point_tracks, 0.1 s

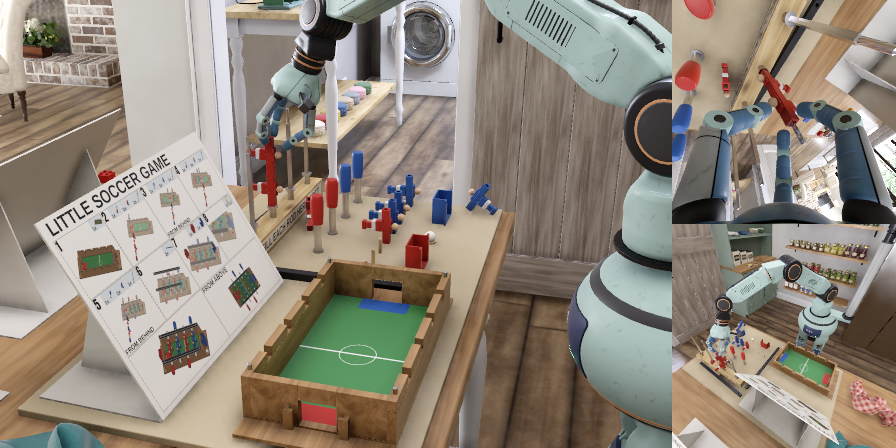R -114 -165 1544, -39 79 47, -88 -47 7, 34, tips 0 -25 147, 22 13 147, -22 12 146. Base. Camera 661, -2 -92 -39
0: (298.2, 80.6, 1.488)
1: (287.3, 142.7, 1.542)
2: (262.4, 129.4, 1.546)
3: (0.000, -0.025, 0.147)
4: (0.022, 0.013, 0.147)
5: (-0.022, 0.012, 0.146)
base: (0.000, 0.000, 0.000)

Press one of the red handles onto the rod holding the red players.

0: (308.7, 76.2, 1.476)
1: (297.4, 139.0, 1.530)
2: (272.2, 125.6, 1.534)
5: (-0.023, 0.013, 0.146)
